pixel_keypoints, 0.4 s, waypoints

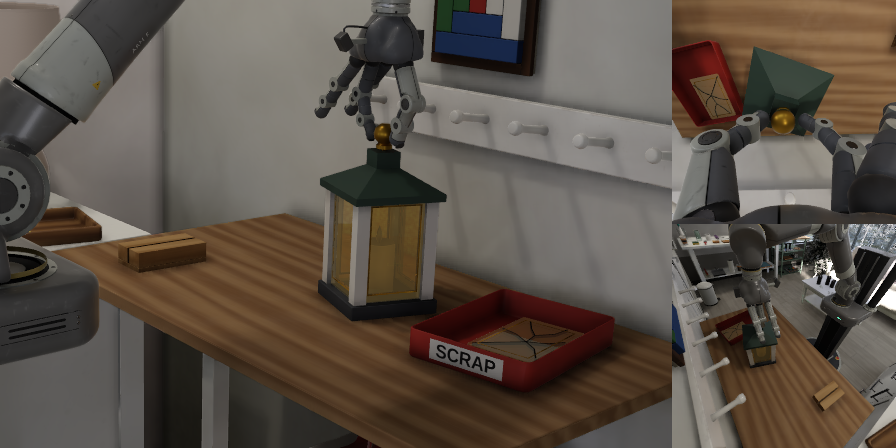R 75 -146 1686, -4 97 26, -60 -23 77, 39, tips 0 -32 176, 30 125 157, 0 30 178, -30 125 157. Camera 561, 4 -97 -25

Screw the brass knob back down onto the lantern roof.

R551241500565359511530356488t500501500i500500500m500500500r500500500
